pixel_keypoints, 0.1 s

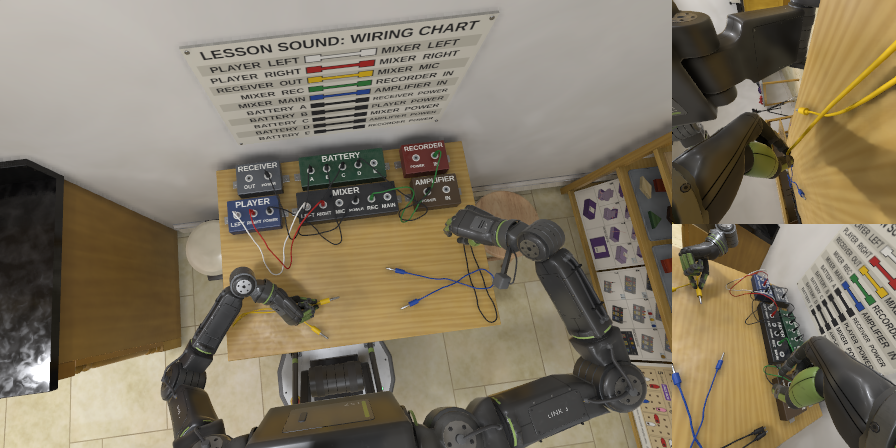R 291 31 901, 0 21 98, -85 -51 11, 6, tips 15 32 125, 16 61 126, 6 43 74, -10 40 66, -21 39 60. L -64 230 1054, 77 -10 63, -31 -92 23, 0, tips 14 -40 125, 16 -55 126, 6 -44 66, -10 -42 59, -22 -40 54. Base. Camera 1965, 0 -21 -98

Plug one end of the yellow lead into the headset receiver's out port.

R635502500623522500612512501t500500500i500500500m500500500r500500500l500500500 L433635468468605469471616469t501491497i502512496m500500499r500500500l501499499
